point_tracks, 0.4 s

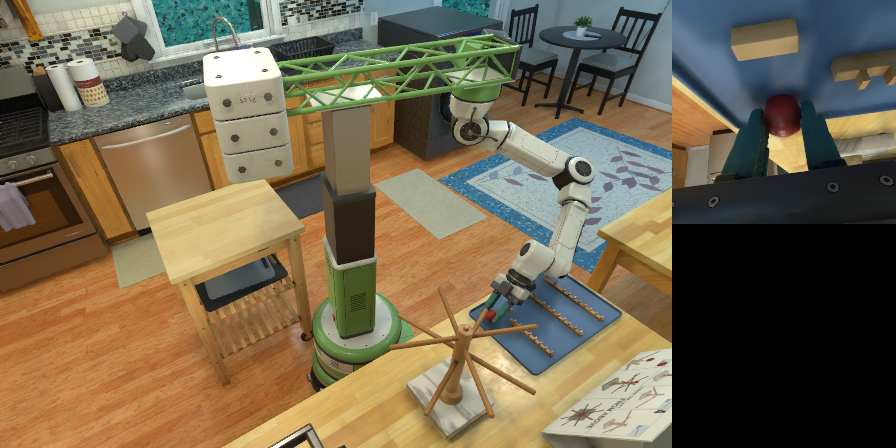R 481 280 1248, -49 84 24, 55 51 -66, 33. Base. Camera 1053, -5 -77 -63
0: (513.4, 282.2, 1.219)
1: (483.6, 307.9, 1.265)
2: (497.3, 319.1, 1.230)
base: (0.000, 0.000, 0.000)

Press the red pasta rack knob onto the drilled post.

0: (514.2, 279.7, 1.210)
1: (488.3, 309.0, 1.246)
2: (493.6, 313.3, 1.232)
